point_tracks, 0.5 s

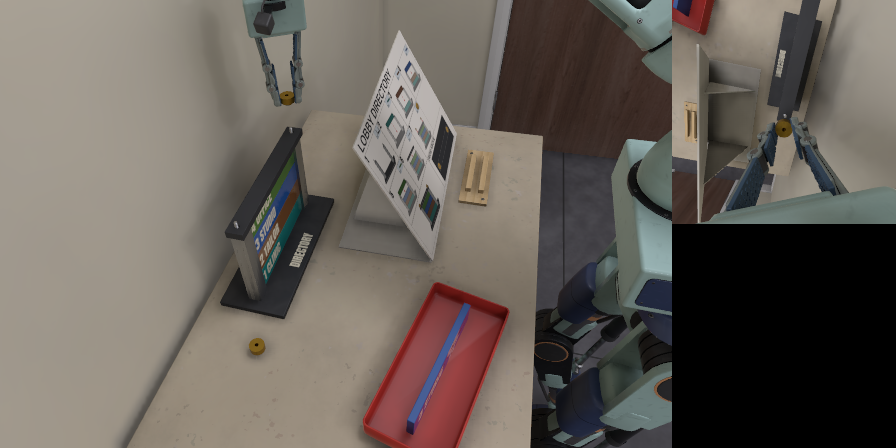R -91 -241 955, 6 69 72, -98 18 -9, 25. Base. Camera 812, -7 -69 -72
0: (275.7, 27.2, 0.869)
1: (297.4, 88.6, 0.957)
2: (273.1, 92.5, 0.953)
base: (0.000, 0.000, 0.000)

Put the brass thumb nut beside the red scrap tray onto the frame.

0: (275.6, 27.0, 0.871)
1: (290.5, 89.1, 0.958)
2: (279.4, 90.9, 0.957)
